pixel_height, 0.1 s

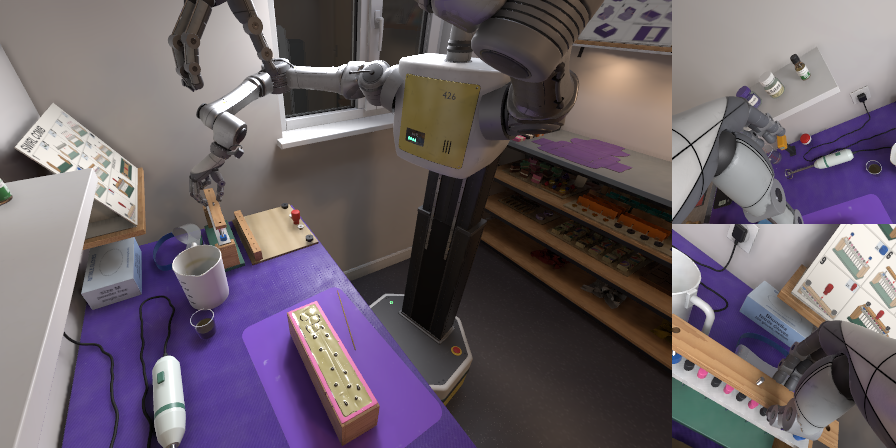R -404 515 867, 1 100 0, -89 0 -46, 24, tips 15 30 134, 25 71 135, 7 71 135, -11 47 60. L -150 81 494, 0 100 0, 74 0 67, 104, tips 9 10 133, 25 -112 135, 6 -113 135, -11 -113 131. Base. Camera 687, -1 58 82, 100 1 0

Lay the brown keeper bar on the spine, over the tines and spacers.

R211199172499500499485t501527490i499487496m499488495r500500500 L231071606 B500500500
